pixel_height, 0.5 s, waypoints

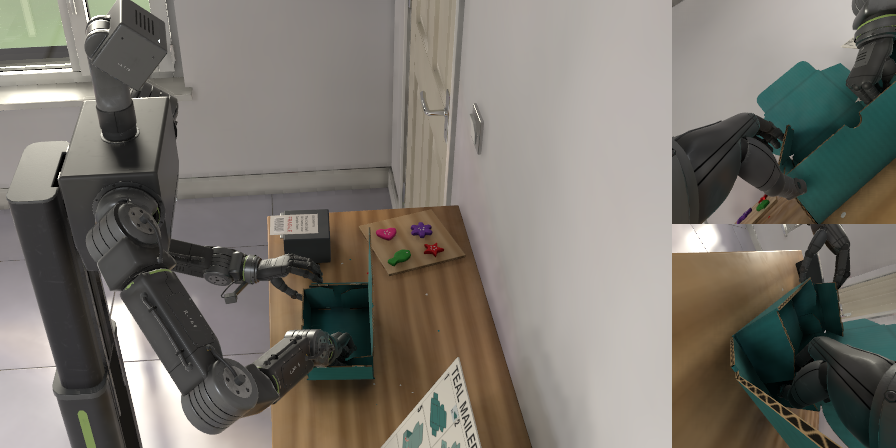R -6 1369 1315, 48 88 1, 0 -1 100, 0, tips 6 35 102, 14 43 105, 5 38 53, -9 36 47, -18 35 43. L -87 1323 1511, 79 60 -15, -59 80 11, 56, tips 13 -8 105, 17 -79 106, 3 -74 105, -10 -74 102, -23 -75 91. Base. Camera 1397, -1 60 80, 100 2 0

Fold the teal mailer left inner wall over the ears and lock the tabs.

R344371019499500501500t512533480i509464474m500500500r500499500l500500500 L310287078500503502482t500493499i500505500m500503500r500503500l500502500 B500500500
